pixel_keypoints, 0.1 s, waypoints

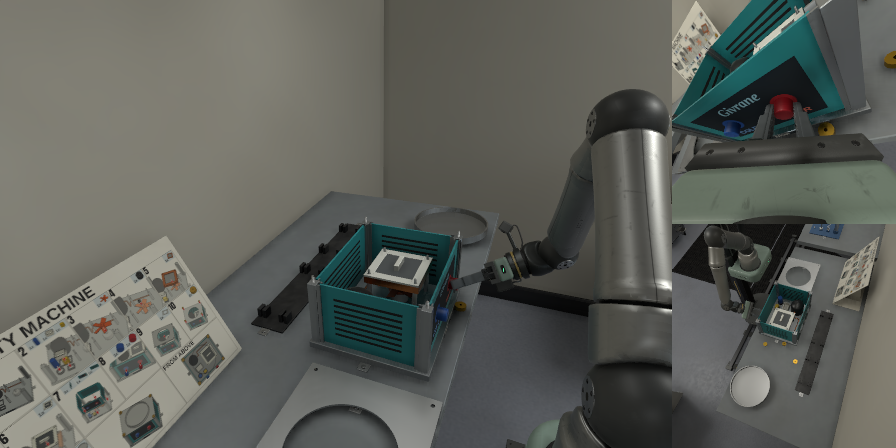R 282 138 989, -87 36 33, 39 9 92, 26. Base. Camera 671, -5 -89 -44

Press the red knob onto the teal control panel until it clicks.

R673563499619589493622588506 B500501500
